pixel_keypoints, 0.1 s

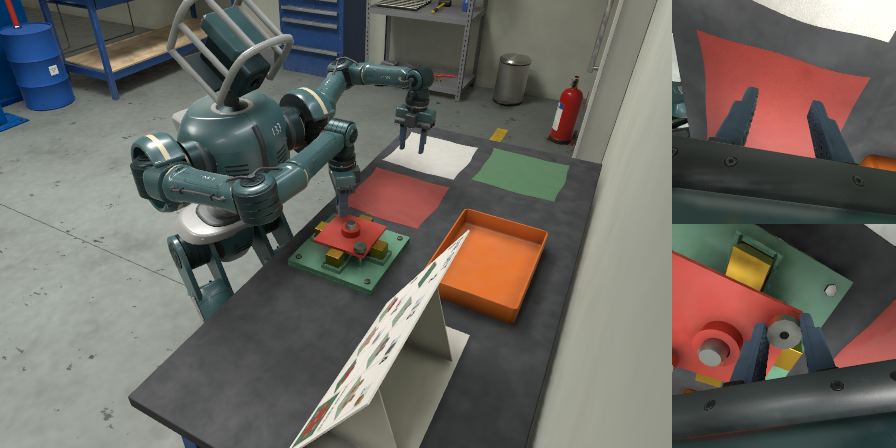R 15 -42 1295, 1 82 58, -18 -57 80, 31. L 230 -233 1530, -3 85 53, 87 28 -40, 50. Base. Camera 819, -1 -81 -58

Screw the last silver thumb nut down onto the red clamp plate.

R504414501506478510504472492 L579327500 B500500500
